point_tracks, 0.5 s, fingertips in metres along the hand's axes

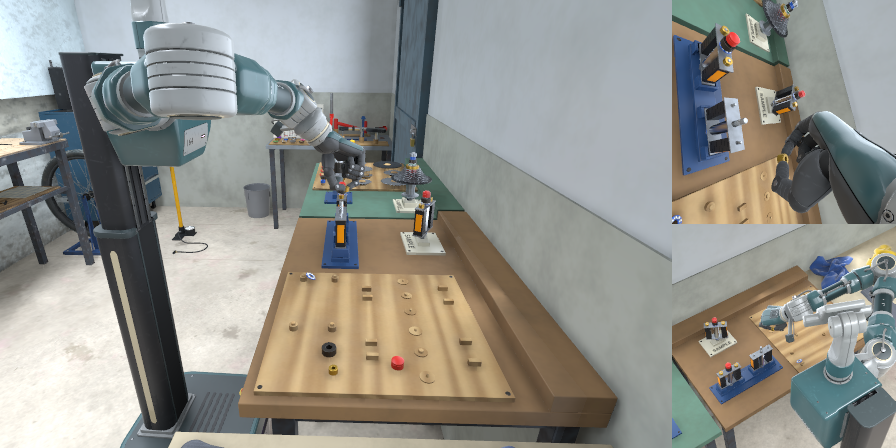R 27 -71 846, 22 97 12, 74 -25 62, 2, tips 18 34 106, 19 57 108, 7 45 63, -10 43 56, -22 42 51. Base. Camera 440, 1 -92 -38
0: (335.4, 137.2, 0.832)
1: (343.7, 192.0, 0.839)
2: (350.9, 190.1, 0.853)
3 thumb: (0.018, 0.034, 0.106)
4 index: (0.019, 0.057, 0.108)
5 middle: (0.007, 0.045, 0.063)
6 ring: (-0.010, 0.043, 0.056)
7 little: (-0.022, 0.042, 0.051)
base: (0.000, 0.000, 0.000)

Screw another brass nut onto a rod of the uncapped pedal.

0: (329.2, 147.1, 0.924)
1: (340.8, 195.5, 0.939)
2: (345.1, 193.4, 0.954)
3 thumb: (0.018, 0.041, 0.103)
4 index: (0.020, 0.049, 0.103)
5 middle: (0.007, 0.044, 0.062)
7 little: (-0.021, 0.042, 0.051)
